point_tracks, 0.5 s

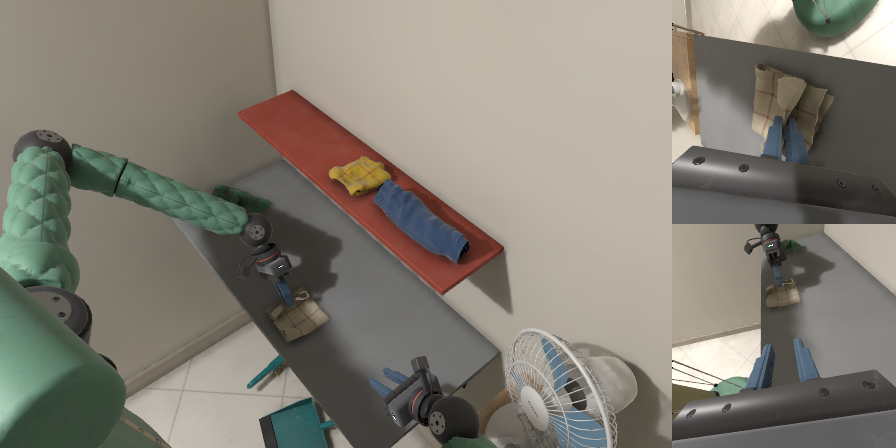R 97 325 1084, -53 -11 84, 78 -45 44, 28. L -126 202 1366, 39 90 22, -48 -1 87, 7. Base. Camera 1164, 0 -69 -72
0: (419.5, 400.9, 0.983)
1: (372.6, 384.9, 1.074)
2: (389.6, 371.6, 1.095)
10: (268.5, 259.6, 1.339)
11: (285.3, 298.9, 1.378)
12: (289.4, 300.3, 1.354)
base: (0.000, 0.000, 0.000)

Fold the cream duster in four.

10: (266.2, 260.1, 1.356)
11: (284.8, 299.7, 1.385)
12: (288.2, 300.3, 1.363)
